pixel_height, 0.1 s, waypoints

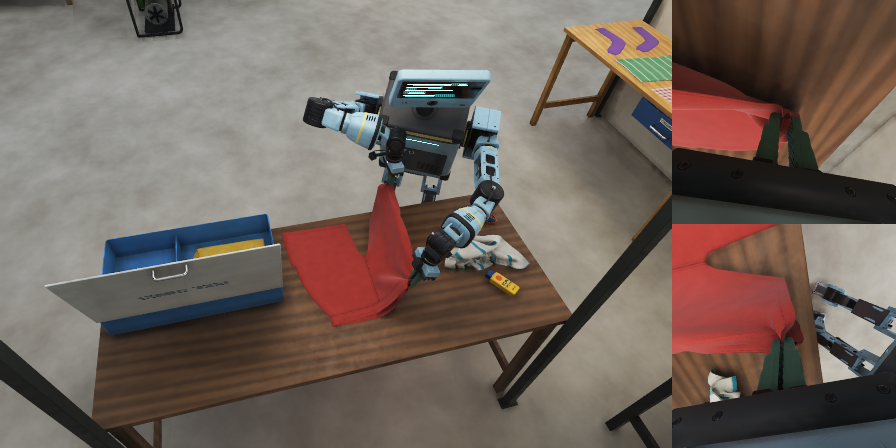R 253 1239 1317, 1 100 -1, -25 1 97, 2. L 312 1336 908, -32 95 -7, 24 1 -97, 12. Base. Camera 1488, 2 75 66, 100 -3 0

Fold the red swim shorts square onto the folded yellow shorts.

R387179257501500500499 L411279156499500501495 B500500500
